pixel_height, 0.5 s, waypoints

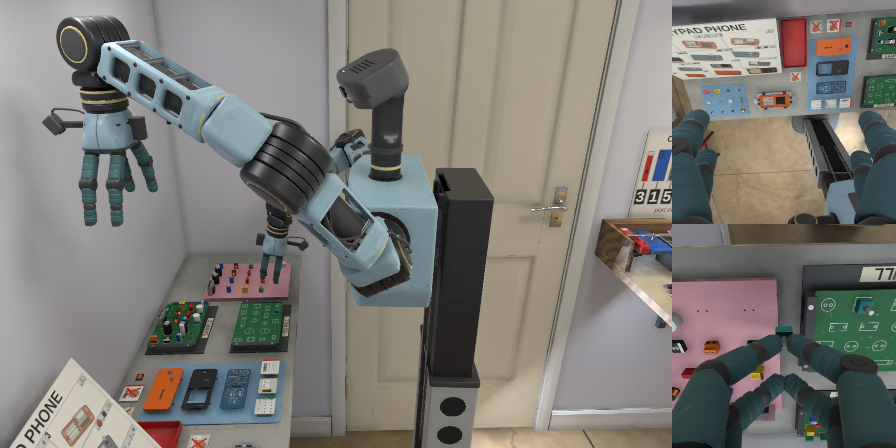R -193 736 1292, -21 98 -1, 2 0 -100, 1, tips 19 -8 131, 19 9 131, -19 6 130, -19 -6 130. L -317 279 719, 0 100 0, 5 0 100, 112, tips 19 66 131, 19 -66 131, -19 -66 131, -19 66 131. Base. Camera 813, 0 41 91, 100 0 0

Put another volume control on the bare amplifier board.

R267303061500500500499t500508496i500488494m500491496r500509496 L121199534500500500500 B500500500
